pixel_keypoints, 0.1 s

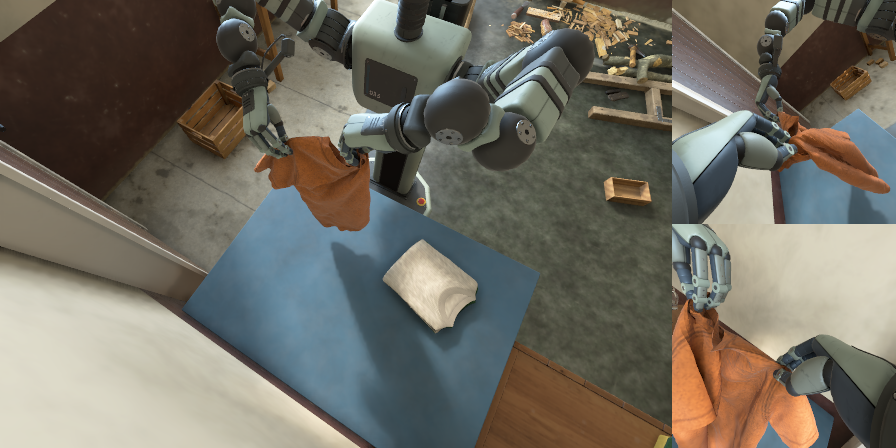R -94 -147 606, 56 59 58, -26 79 -56, 0, tips 13 42 101, 19 48 106, 4 48 106, -11 41 102. L 44 -124 537, -4 27 96, 93 36 -6, 0, tips 16 -40 102, 18 -51 106, 3 -47 104, -11 -42 102. Base. Camera 1748, -5 -37 -93

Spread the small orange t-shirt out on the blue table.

R409276442449365458445374456t504525483i498477488m500488494r500501500 L537336497530399500519394498t503472481i498527487m501510494r500499500 B500500500
